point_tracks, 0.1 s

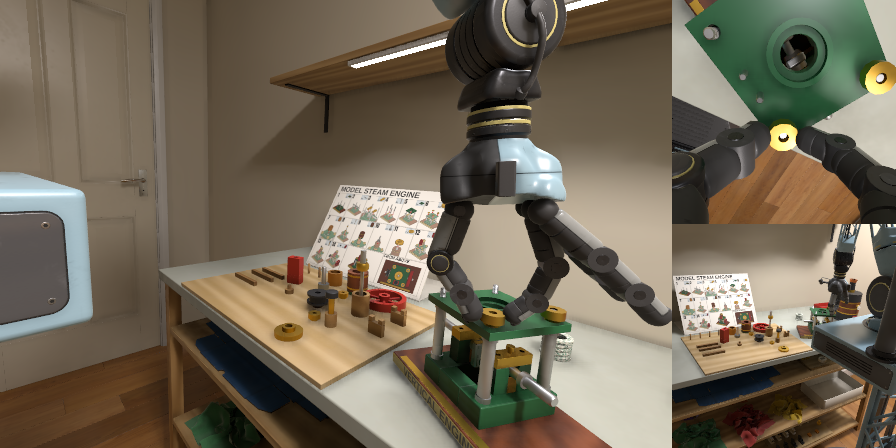R 174 87 361, 4 99 13, 95 0 -32, 19, tips 0 -23 177, 30 127 155, 0 20 177, -30 126 155. Camera 1096, 5 -99 -15
0: (495.1, 192.8, 0.346)
1: (473.4, 300.4, 0.367)
2: (512.6, 303.3, 0.354)
3: (0.000, -0.023, 0.177)
4: (0.030, 0.127, 0.155)
5: (0.000, 0.020, 0.177)
6: (-0.030, 0.126, 0.155)

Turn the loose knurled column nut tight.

0: (494.8, 193.7, 0.351)
1: (480.7, 300.6, 0.369)
2: (504.6, 304.7, 0.354)
3: (0.000, -0.010, 0.173)
5: (0.000, -0.001, 0.169)
6: (-0.030, 0.126, 0.156)
